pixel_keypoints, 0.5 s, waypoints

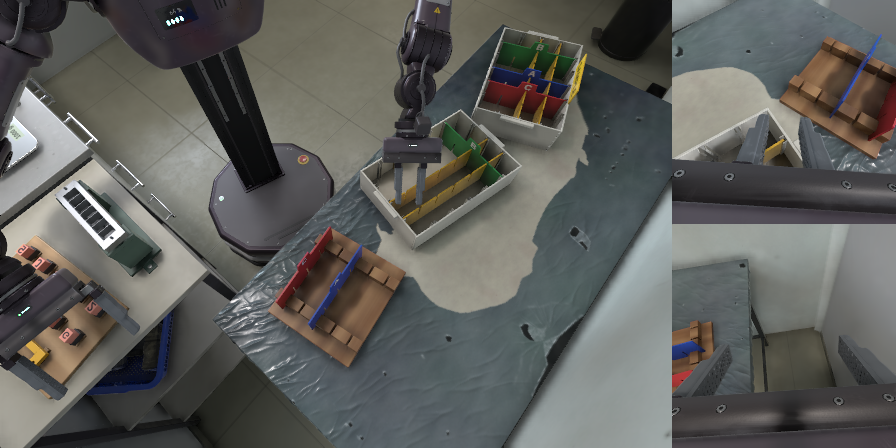R -339 187 525, 58 75 31, -71 66 -24, 110. L 149 -53 764, 0 97 26, -100 -2 8, 30. Base. Camera 825, -5 -41 -91

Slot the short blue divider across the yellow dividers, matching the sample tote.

R188610500 L528480411492552433513573419 B500500500
